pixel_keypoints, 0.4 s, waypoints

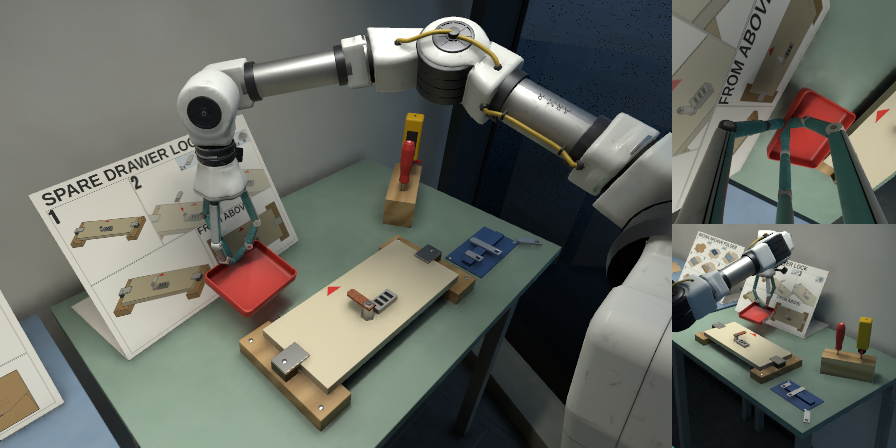R -191 62 808, -3 81 58, 78 38 -49, 0, tips 0 -5 197, 4 4 198, -2 4 199. Base. Camera 625, 3 -81 -58

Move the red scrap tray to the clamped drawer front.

R464453525447518549485554494t500540479i450469463m549469461 B500500500
